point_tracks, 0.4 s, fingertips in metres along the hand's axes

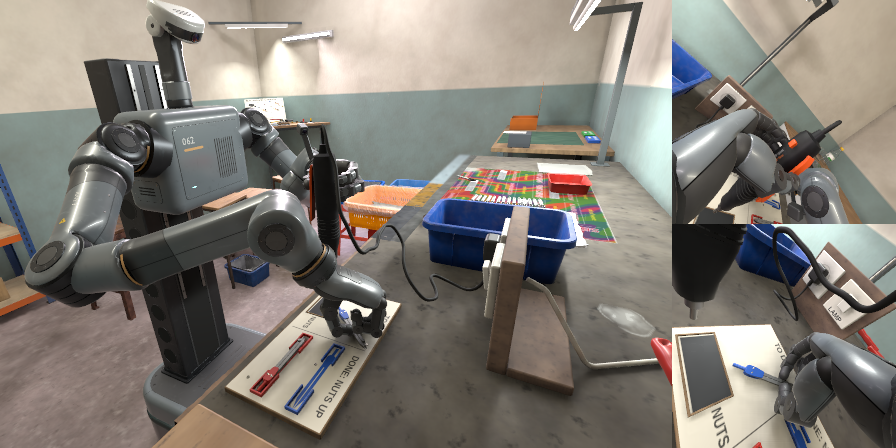R 34 173 536, 3 93 36, 99 -7 10, 0, tips 17 34 107, 25 54 109, 6 44 71, -13 41 63. L -17 -68 581, -30 39 -87, -95 -7 30, 40, tips 16 -18 124, 26 -75 124, 6 -75 125, -13 -39 59. Base. Camera 370, -5 -93 -37
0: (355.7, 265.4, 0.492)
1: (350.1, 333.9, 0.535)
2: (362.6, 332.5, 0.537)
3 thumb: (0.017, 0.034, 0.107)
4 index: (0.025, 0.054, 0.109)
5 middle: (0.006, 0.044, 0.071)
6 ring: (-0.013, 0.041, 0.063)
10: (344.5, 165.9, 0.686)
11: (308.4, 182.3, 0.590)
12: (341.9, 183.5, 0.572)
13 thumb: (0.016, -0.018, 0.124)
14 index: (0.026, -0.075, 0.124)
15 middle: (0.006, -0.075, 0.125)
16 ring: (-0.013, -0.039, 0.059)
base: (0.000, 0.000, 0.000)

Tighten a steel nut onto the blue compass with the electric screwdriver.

0: (355.5, 265.5, 0.492)
1: (349.8, 333.9, 0.535)
2: (362.5, 332.6, 0.537)
3 thumb: (0.018, 0.042, 0.104)
4 index: (0.024, 0.046, 0.104)
5 middle: (0.006, 0.044, 0.067)
6 ring: (-0.013, 0.041, 0.059)
10: (344.4, 165.4, 0.685)
11: (312.2, 181.8, 0.588)
12: (337.3, 182.7, 0.574)
13 thumb: (0.019, -0.036, 0.121)
14 index: (0.025, -0.065, 0.123)
15 middle: (0.006, -0.067, 0.123)
16 ring: (-0.013, -0.039, 0.058)
